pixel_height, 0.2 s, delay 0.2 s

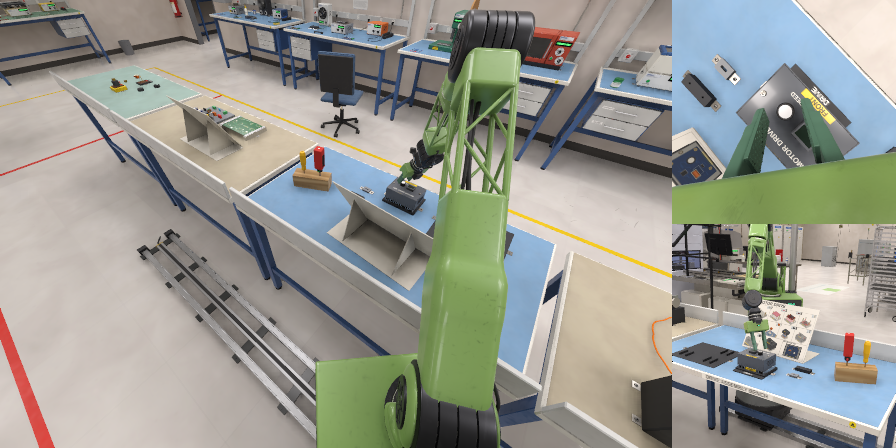R 319 740 956, -17 89 42, 93 0 37, 42. Base. Camera 852, 0 74 67, 100 0 0

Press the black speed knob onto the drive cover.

R406171185500500500560 B500500500
